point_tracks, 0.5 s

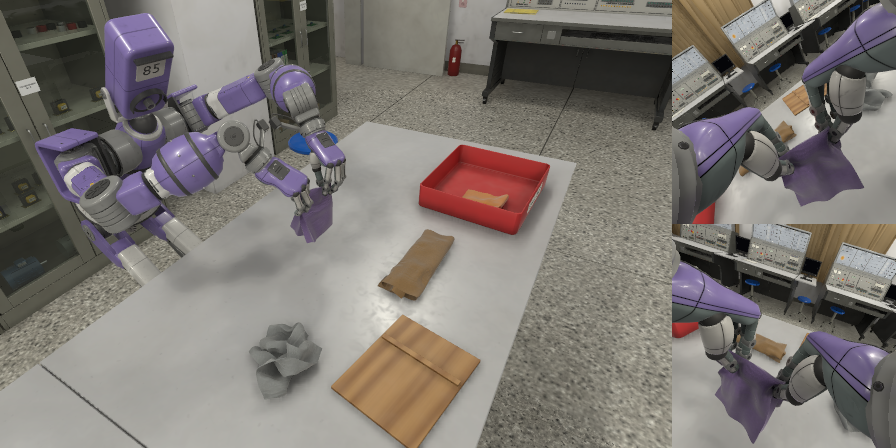R -77 -48 1012, 23 61 75, 83 28 -49, 1, tips 16 35 125, 21 50 126, 4 51 125, -13 47 122. L -26 -85 1061, 0 86 51, -69 -37 62, 0, tips 15 -36 125, 21 -50 126, 4 -51 126, -13 -47 122. Base. Camera 1543, -4 -81 -59
0: (285.9, 166.4, 0.922)
1: (298.8, 201.6, 1.017)
2: (305.7, 203.8, 1.007)
3: (0.016, 0.035, 0.125)
4: (0.021, 0.050, 0.126)
5: (0.004, 0.051, 0.125)
6: (-0.013, 0.047, 0.122)
10: (324.1, 142.0, 1.000)
11: (321.8, 187.2, 1.067)
12: (327.3, 189.8, 1.055)
13: (0.015, -0.036, 0.125)
14: (0.021, -0.050, 0.126)
15: (0.004, -0.051, 0.126)
16: (-0.013, -0.047, 0.122)
base: (0.000, 0.000, 0.000)

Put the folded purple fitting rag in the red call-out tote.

0: (297.8, 162.1, 0.908)
1: (309.5, 197.4, 1.005)
2: (316.8, 199.0, 0.996)
3: (0.018, 0.065, 0.112)
4: (0.019, 0.034, 0.118)
5: (0.005, 0.044, 0.121)
6: (-0.013, 0.048, 0.122)
10: (332.2, 136.0, 0.990)
11: (330.2, 181.7, 1.059)
12: (336.3, 184.0, 1.048)
13: (0.018, -0.065, 0.113)
14: (0.019, -0.033, 0.117)
15: (0.005, -0.041, 0.121)
